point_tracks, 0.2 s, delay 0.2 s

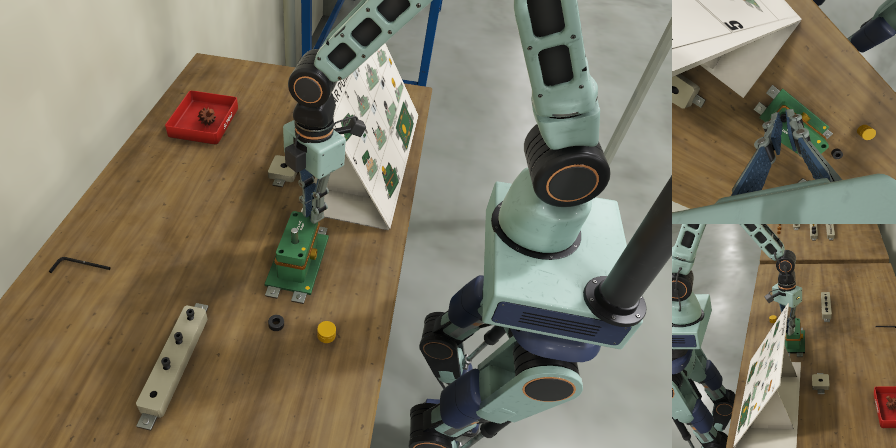R -43 -27 1023, -4 69 73, 67 56 -49, 10. Base. Camera 822, 3 -69 -72
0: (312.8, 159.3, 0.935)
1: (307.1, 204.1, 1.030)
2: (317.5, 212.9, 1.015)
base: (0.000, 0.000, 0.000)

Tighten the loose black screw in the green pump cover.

0: (312.9, 159.3, 0.935)
1: (308.7, 205.7, 1.027)
2: (315.9, 211.2, 1.018)
